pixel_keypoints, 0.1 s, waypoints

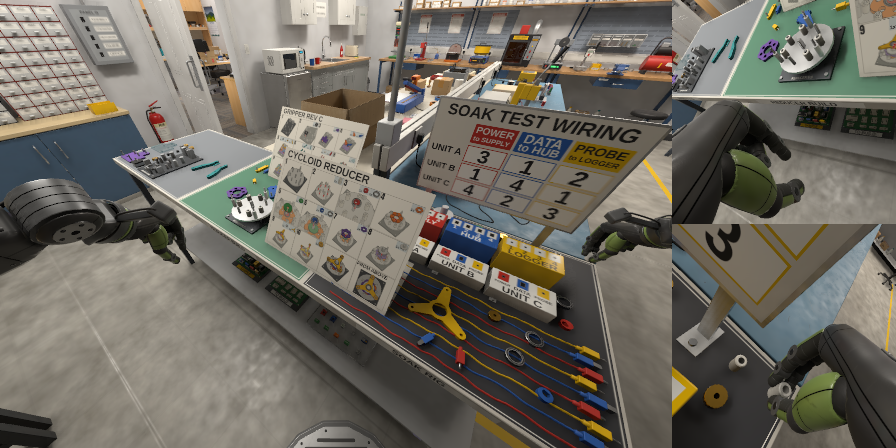R 671 82 585, 1 76 65, 41 -60 69, 7, tips 15 37 124, 24 57 126, 6 60 125, -10 41 57, -21 41 52. L -345 60 489, 0 74 67, 13 66 -74, 12, tips 15 -28 125, 15 -66 126, 6 -44 74, -10 -40 66, -21 -39 60. Base. Head 0 41. Camera 1399, 0 -75 -66

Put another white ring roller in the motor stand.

R804501387761562406758553400t501510497i499495498m500495498r500502498l500501499 L312474500340546505344532495t500500500i500500500m500500499r500500500l500500500 B500499500 E501500
